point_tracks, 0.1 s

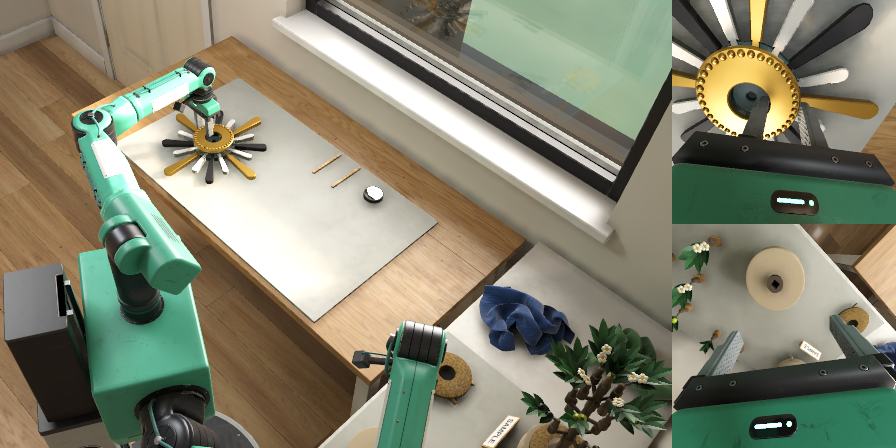R 125 332 1324, -5 65 76, -8 -76 65, 110. L -400 -291 2188, -6 65 76, -71 -56 43, 37. Base. Camera 2317, 6 -66 -75
0: (411.3, 370.8, 1.233)
1: (407.7, 436.5, 1.282)
2: (397.7, 371.5, 1.366)
10: (200.3, 96.5, 2.097)
11: (197.8, 122.7, 2.200)
12: (209.5, 132.2, 2.176)
base: (0.000, 0.000, 0.000)

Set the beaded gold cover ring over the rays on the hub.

0: (411.3, 370.8, 1.233)
1: (407.7, 436.5, 1.282)
2: (397.6, 371.5, 1.366)
10: (200.9, 96.5, 2.097)
11: (199.8, 123.9, 2.197)
12: (208.7, 131.1, 2.178)
